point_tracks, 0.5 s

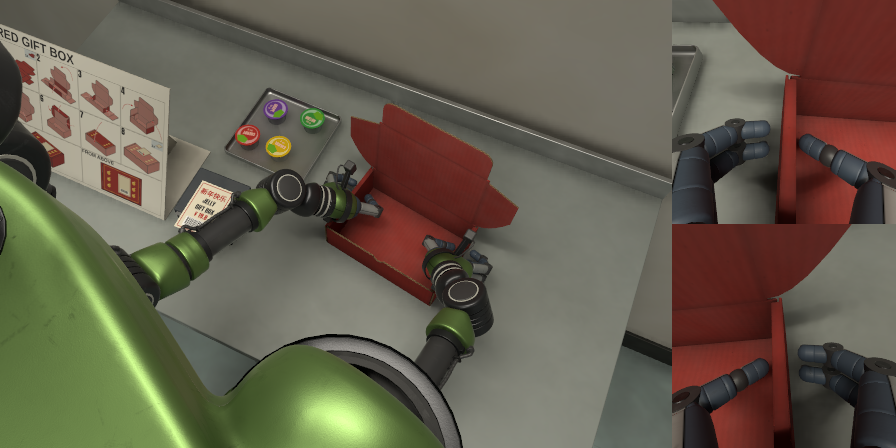R 252 55 1219, 42 -21 88, 82 50 -27, 28, tips 0 -23 129, 12 22 130, -12 22 130. L 53 -67 1285, 43 -21 88, 81 51 -28, 28, tips 0 23 130, 12 -22 131, -12 -21 130. Base. Camera 1147, -2 -45 -89
0: (445.9, 267.1, 1.113)
1: (451.0, 244.7, 1.226)
2: (472.0, 257.1, 1.213)
3: (0.000, -0.023, 0.129)
4: (0.012, 0.022, 0.130)
5: (-0.012, 0.022, 0.130)
10: (335.6, 201.0, 1.180)
11: (369.7, 196.7, 1.279)
12: (351.0, 185.4, 1.292)
13: (0.000, 0.023, 0.130)
14: (0.012, -0.022, 0.131)
15: (-0.012, -0.021, 0.130)
base: (0.000, 0.000, 0.000)

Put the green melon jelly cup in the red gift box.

0: (445.4, 267.6, 1.112)
1: (450.6, 245.1, 1.224)
2: (471.6, 257.5, 1.211)
10: (334.8, 201.7, 1.181)
11: (369.0, 197.4, 1.280)
12: (350.3, 186.1, 1.293)
14: (0.012, -0.021, 0.131)
15: (-0.012, -0.022, 0.130)
